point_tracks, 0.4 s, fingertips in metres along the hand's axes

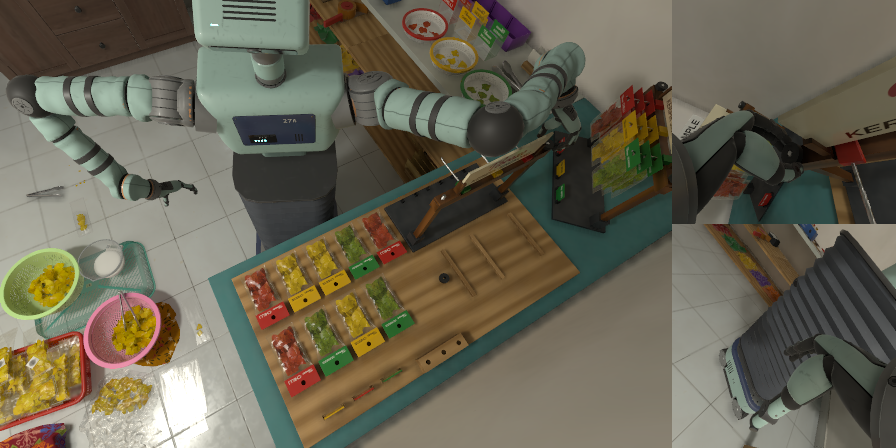R -540 -93 1153, -4 42 91, 82 -50 27, 81, tips 13 -10 103, 18 89 104, 3 90 105. L 543 -207 849, -4 41 91, -84 -51 19, 28, tips 13 -19 104, 18 -60 105, 4 -59 105. Base. Camera 1749, 4 -41 -91
0: (164.7, 177.4, 1.044)
1: (165.3, 203.2, 1.140)
2: (192.8, 189.2, 1.167)
3 thumb: (0.013, -0.010, 0.103)
4 index: (0.018, 0.089, 0.104)
5 middle: (0.003, 0.090, 0.105)
10: (581.6, 107.7, 0.739)
11: (538.8, 137.4, 0.853)
12: (556.7, 146.1, 0.844)
13 thumb: (0.013, -0.019, 0.104)
14 index: (0.018, -0.060, 0.105)
15 middle: (0.004, -0.059, 0.105)
base: (0.000, 0.000, 0.000)

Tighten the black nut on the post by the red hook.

0: (164.8, 177.2, 1.044)
1: (165.4, 203.0, 1.140)
2: (192.9, 189.0, 1.167)
10: (582.2, 107.4, 0.739)
11: (543.9, 137.5, 0.853)
12: (552.8, 145.4, 0.844)
13 thumb: (0.013, -0.026, 0.103)
14 index: (0.018, -0.056, 0.105)
15 middle: (0.004, -0.056, 0.105)
